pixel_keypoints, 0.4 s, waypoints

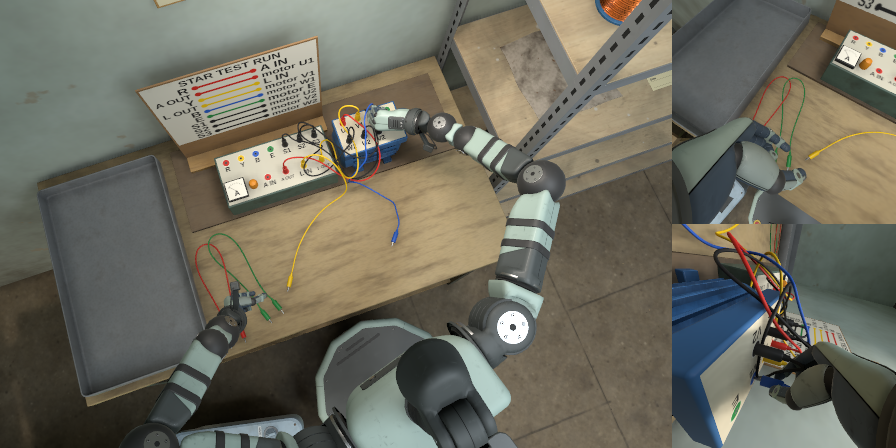R 100 -293 1371, -37 -57 73, -93 28 -24, 0, tips 9 31 104, 13 50 105, 6 38 52, -8 36 47. L -188 169 1252, 66 -21 72, 74 1 -67, 17, tips 13 -19 104, 13 -60 105, 5 -37 62, -8 -34 56. Base. Camera 2268, 0 -24 -97

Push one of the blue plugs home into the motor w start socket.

R555363500542328500532333500t504515494i502485494m500500501r500500500 L379630500427606498415603502t500500500i500500500m500500500r500500500 B500500500
